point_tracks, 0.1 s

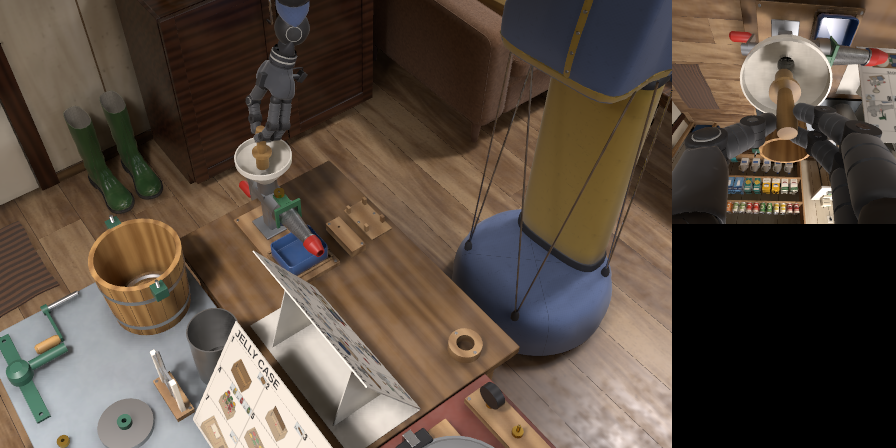R -178 -221 1862, -31 79 53, 58 60 -56, 14, tips 0 -19 175, 15 20 178, -15 16 177. Base. Camera 1621, -3 -65 -76
0: (273.3, 84.6, 1.798)
1: (255.8, 125.6, 1.871)
2: (263.4, 133.4, 1.852)
3: (0.000, -0.019, 0.175)
4: (0.015, 0.020, 0.178)
5: (-0.015, 0.016, 0.177)
base: (0.000, 0.000, 0.000)

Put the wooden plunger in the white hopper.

0: (272.1, 84.8, 1.798)
1: (257.1, 127.5, 1.868)
2: (261.5, 131.9, 1.857)
3: (0.000, -0.004, 0.169)
4: (0.015, 0.006, 0.173)
5: (-0.015, 0.005, 0.173)
